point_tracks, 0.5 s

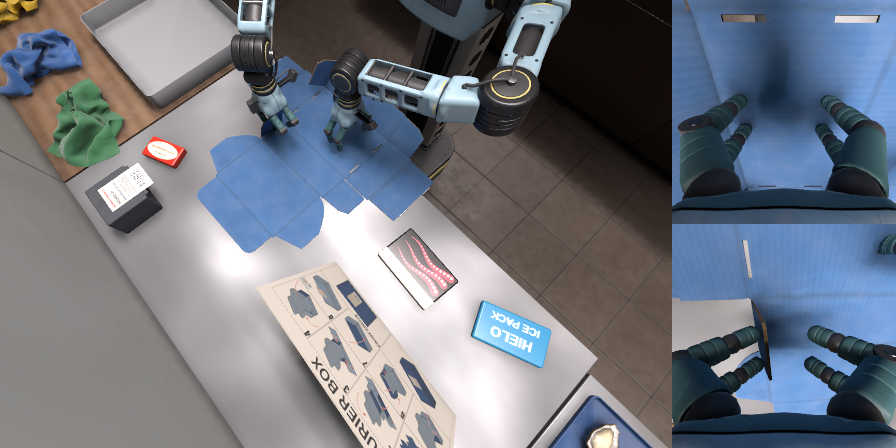R -156 -266 829, 6 35 93, 68 67 -29, 42, tips 18 -29 113, 19 29 113, -19 29 113, -19 -29 113. L 32 -254 860, 2 31 95, -73 65 -20, 76, tips 18 46 131, 19 -46 131, -19 -46 131, -19 46 131. Base. Camera 1577, -2 -31 -95
0: (264.9, 90.4, 0.717)
1: (269.8, 117.4, 0.838)
2: (284.1, 130.7, 0.820)
3: (0.018, -0.029, 0.113)
4: (0.019, 0.029, 0.113)
5: (-0.019, 0.029, 0.113)
6: (-0.019, -0.029, 0.113)
10: (347.6, 103.0, 0.745)
11: (334.0, 142.5, 0.850)
12: (358.9, 122.0, 0.869)
13: (0.018, 0.046, 0.131)
14: (0.019, -0.046, 0.131)
15: (-0.019, -0.046, 0.131)
16: (-0.019, 0.046, 0.131)
base: (0.000, 0.000, 0.000)

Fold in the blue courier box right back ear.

0: (257.7, 78.2, 0.717)
1: (262.0, 104.9, 0.838)
2: (276.3, 118.7, 0.824)
10: (347.6, 106.4, 0.756)
11: (334.3, 145.2, 0.861)
12: (359.1, 124.7, 0.880)
14: (0.019, -0.048, 0.131)
15: (-0.019, -0.047, 0.131)
16: (-0.019, 0.047, 0.132)
